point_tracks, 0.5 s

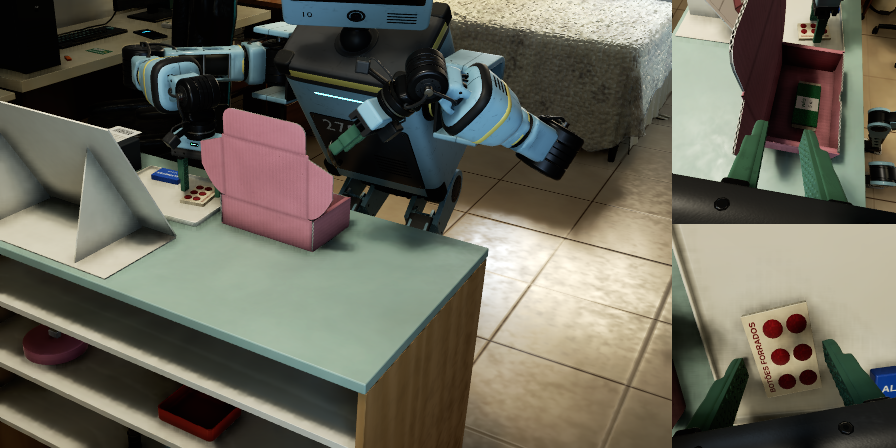R -286 -77 1721, -4 89 45, -95 -18 27, 69. L 12 -142 1461, -67 51 54, 50 -24 83, 30. Base. Camera 726, 3 -90 -44
0: (198.6, 133.6, 1.667)
1: (219.7, 190.3, 1.709)
2: (182.0, 183.4, 1.733)
10: (388.3, 105.7, 1.395)
11: (348.1, 142.3, 1.482)
12: (334.5, 146.7, 1.440)
base: (0.000, 0.000, 0.000)

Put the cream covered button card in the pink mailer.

0: (198.5, 137.8, 1.670)
1: (213.9, 193.3, 1.715)
2: (187.3, 188.4, 1.732)
10: (388.5, 105.3, 1.396)
11: (348.3, 141.9, 1.482)
12: (334.7, 146.3, 1.440)
